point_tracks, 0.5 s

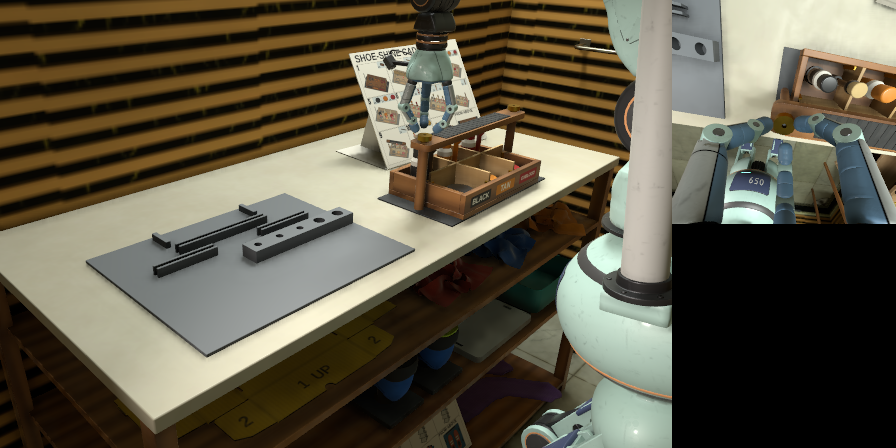R 180 -199 1230, -1 91 41, 90 -17 40, 30, tips 0 -23 145, 20 10 145, -19 13 146. Base. Camera 527, 2 -90 -43
0: (429.2, 63.0, 1.180)
1: (414.2, 125.1, 1.220)
2: (435.0, 122.5, 1.240)
3: (0.000, -0.023, 0.145)
4: (0.020, 0.010, 0.145)
5: (-0.019, 0.013, 0.146)
base: (0.000, 0.000, 0.000)

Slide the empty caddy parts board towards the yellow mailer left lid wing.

0: (429.8, 55.9, 1.175)
1: (413.8, 118.7, 1.213)
2: (436.5, 116.0, 1.235)
3: (0.000, -0.025, 0.146)
4: (0.022, 0.012, 0.146)
5: (-0.022, 0.013, 0.146)
